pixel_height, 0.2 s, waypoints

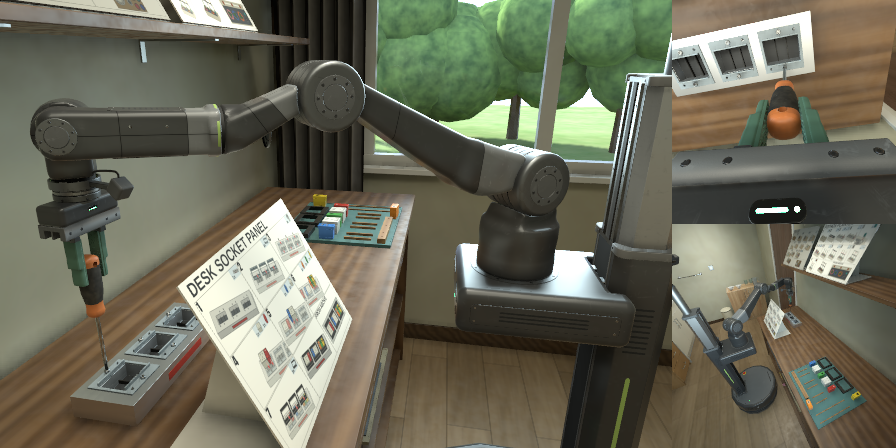R -380 318 709, 0 100 0, -30 0 -95, 31. Base. Camera 541, 0 32 95, 100 0 0

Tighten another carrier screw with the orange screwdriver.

R090272222500559500491 B500500500
